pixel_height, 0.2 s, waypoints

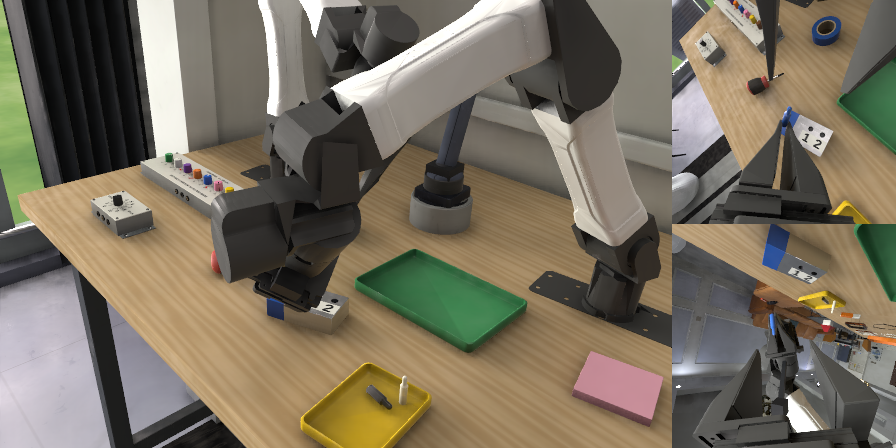R -5 297 657, -24 44 -87, 91 41 -5, 64. L -39 336 612, -27 71 65, 90 42 -8, 7. Camera 445, 1 46 89, 100 -2 0

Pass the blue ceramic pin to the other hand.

R327195147501499500498 L297240109499501500495
